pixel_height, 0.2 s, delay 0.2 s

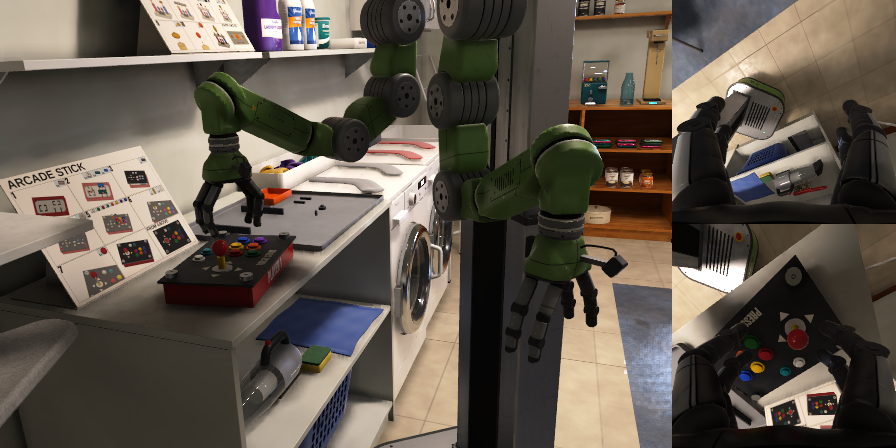R -227 322 1089, -1 100 0, -78 -1 -63, 80, tips 18 -48 147, 18 48 147, -18 48 147, -18 -48 147. L 298 402 734, 0 100 0, -79 0 -62, 126, tips 18 74 147, 18 -74 147, -18 -74 147, -18 74 147. Base. Camera 477, -1 29 96, 100 5 0

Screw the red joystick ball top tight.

R258217170500500499501t500499500i500501500m500500500r500500500 L553330075500500500500 B500500500
